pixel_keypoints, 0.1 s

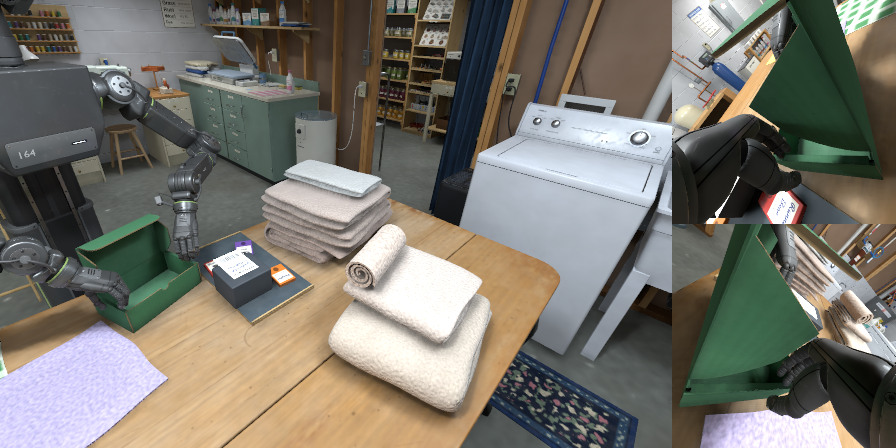R -527 185 773, -2 86 51, 89 -22 40, 24, tips 12 20 105, 18 59 106, 3 54 106, -10 59 102, -23 61 91. L -433 84 947, -2 87 49, -20 -49 85, 27, tips 13 -20 105, 18 -59 105, 3 -60 108, -10 -59 102, -23 -61 92. Base. Camera 654, 3 -86 -51

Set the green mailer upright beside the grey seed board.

R268558505272625499297613509t500500500i500499500m500508503r500500500l500499500 L340487516350535513348546522t500500500i500500500m500502501r500500500l500501500 B500500500
